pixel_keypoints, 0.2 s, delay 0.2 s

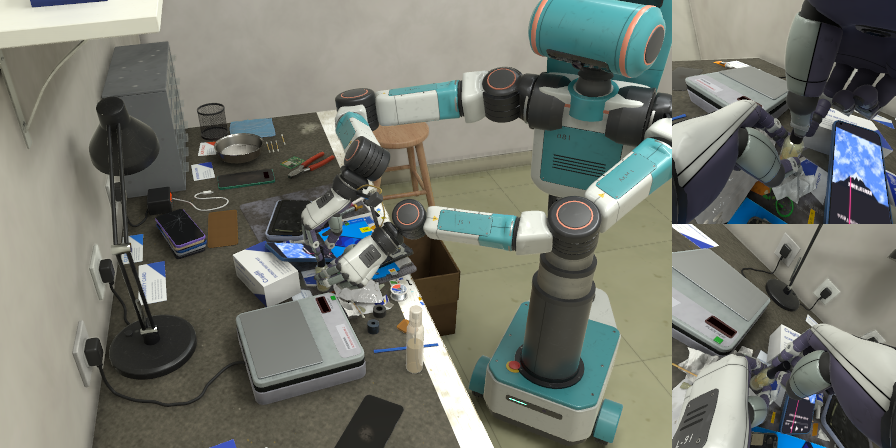R -26 57 1384, 5 84 55, -97 18 -18, 0, tips 13 44 120, 28 60 122, 5 48 119, -8 29 64, -17 31 57. L -23 110 1408, -67 39 63, 40 -52 75, 21, tips 17 -27 122, 24 -63 123, 10 -62 123, -8 -29 65, -17 -30 57. Camera 909, -5 -83 -55

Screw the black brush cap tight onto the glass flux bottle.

R483466499491538498482539501t509541470i491473489m499481488r500500499l501500501 L527544500491569496486579504t505455475i495528489m495523488r499499499l501500501
